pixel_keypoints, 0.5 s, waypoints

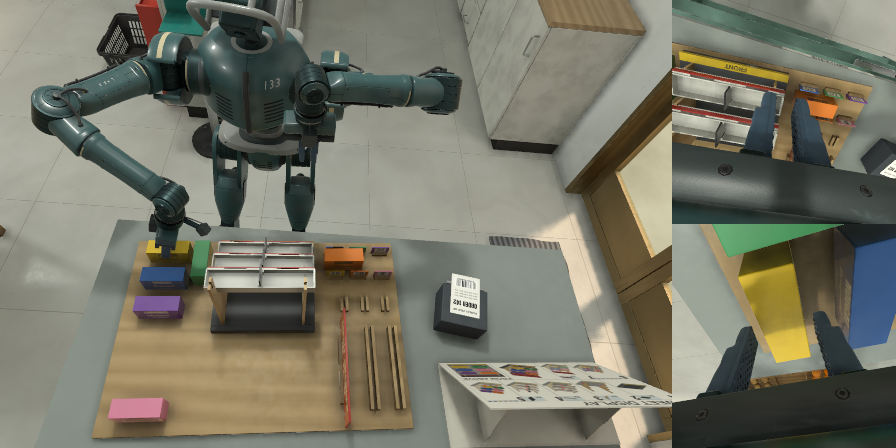R -442 53 1121, -34 52 78, 4 84 -54, 52. L -67 -162 1011, -9 53 84, 100 3 9, 16. Base. Camera 1086, 9 -54 -84

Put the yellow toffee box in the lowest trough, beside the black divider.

R336501518337517517332552517 L473341500 B500500500
